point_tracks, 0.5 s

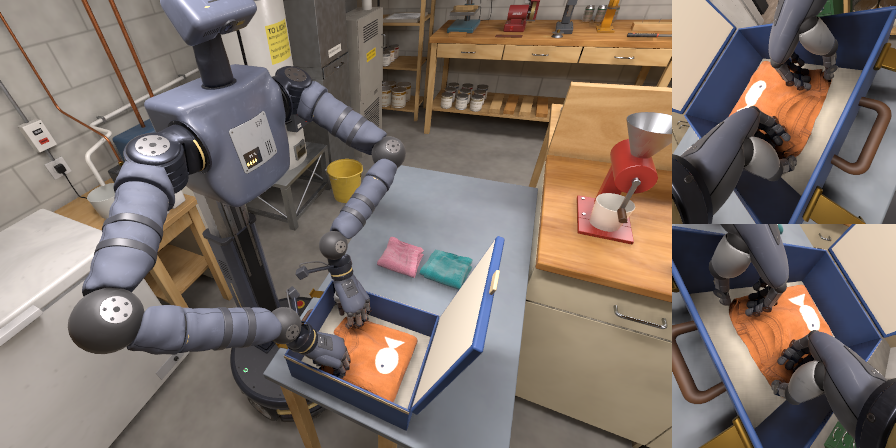R -22 344 865, -8 74 66, 99 0 12, 25, tips 15 27 124, 21 67 125, 4 67 125, -13 67 122, -28 70 109. L 27 259 956, -4 68 73, -52 -64 57, 25, tips 15 -27 124, 21 -67 126, 4 -67 125, -12 -68 122, -28 -69 109. Base. Camera 854, -9 -76 -64
0: (329.7, 335.1, 0.785)
1: (317.1, 360.9, 0.862)
2: (335.2, 360.0, 0.868)
3: (0.015, 0.027, 0.124)
4: (0.021, 0.067, 0.125)
5: (0.004, 0.067, 0.125)
6: (-0.013, 0.067, 0.122)
7: (-0.028, 0.070, 0.109)
10: (347.8, 293.5, 0.869)
11: (340.6, 310.3, 0.969)
12: (349.3, 323.2, 0.944)
13: (0.015, -0.027, 0.124)
14: (0.021, -0.067, 0.126)
15: (0.004, -0.067, 0.125)
16: (-0.012, -0.068, 0.122)
17: (-0.028, -0.069, 0.109)
base: (0.000, 0.000, 0.000)

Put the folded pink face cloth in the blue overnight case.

0: (329.5, 334.7, 0.787)
1: (313.5, 358.7, 0.864)
2: (331.2, 358.4, 0.872)
7: (-0.027, 0.069, 0.109)
10: (348.0, 294.3, 0.869)
11: (338.1, 309.1, 0.971)
12: (346.7, 322.6, 0.947)
16: (-0.012, -0.067, 0.122)
